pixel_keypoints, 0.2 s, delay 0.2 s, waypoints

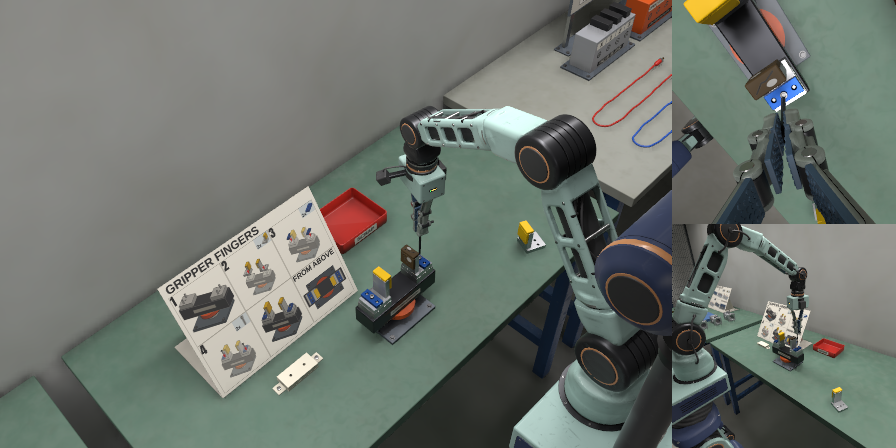R 188 4 1594, 7 68 73, -41 -64 64, 4. Base. Camera 1426, -6 -68 -73

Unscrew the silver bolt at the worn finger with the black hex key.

R584443501583505501582497499 B500500500
